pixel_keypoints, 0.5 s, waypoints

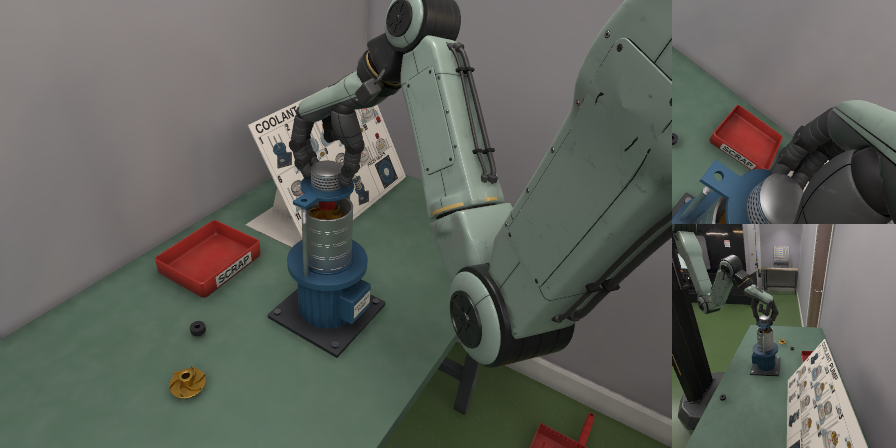R -12 -82 763, -1 82 58, -82 -34 47, 42, tips 20 25 148, 31 87 150, 8 86 150, -13 50 67. Camera 678, 1 -82 -58

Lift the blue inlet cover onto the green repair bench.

R514283574525396573501383562t502525494i498486497m500488497r499501500
